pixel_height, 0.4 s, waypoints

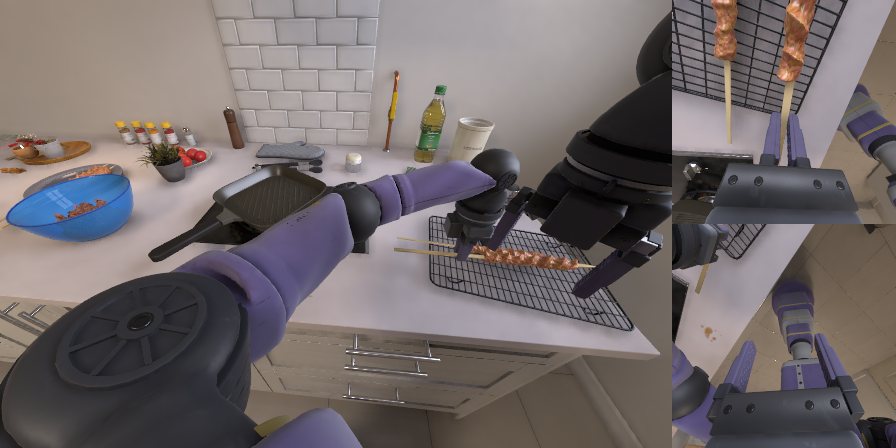R 210 181 152, 0 100 0, 64 0 -77, 68. L 249 337 301, 10 100 -1, -12 0 -99, 8. Camera 422, 0 65 76, 100 0 0

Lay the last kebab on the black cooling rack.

R537259241500500500500 L457260058500501499498
